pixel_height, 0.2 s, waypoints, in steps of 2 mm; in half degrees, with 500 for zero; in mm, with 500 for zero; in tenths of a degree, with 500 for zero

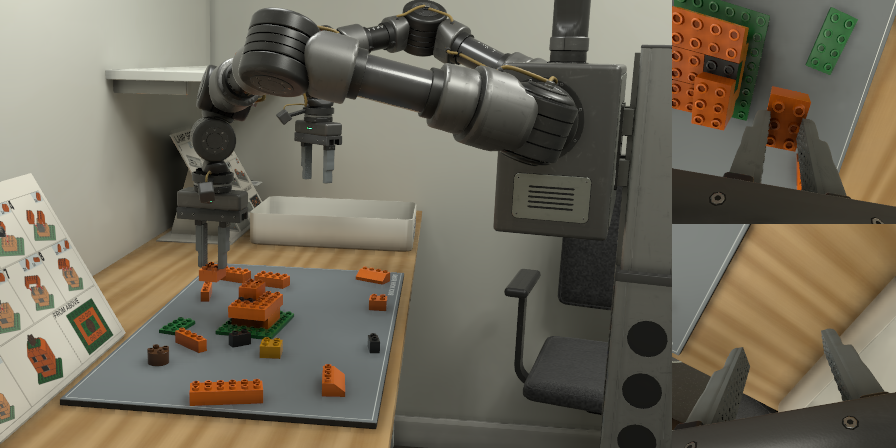R -36 266 1823, 0 100 0, -65 0 76, 61. L -203 349 1364, -1 100 0, -98 -1 20, 24. Base. Camera 1242, 0 20 98, 100 -2 0

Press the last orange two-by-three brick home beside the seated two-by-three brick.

R316175488 L229262449501503499476 B500500500
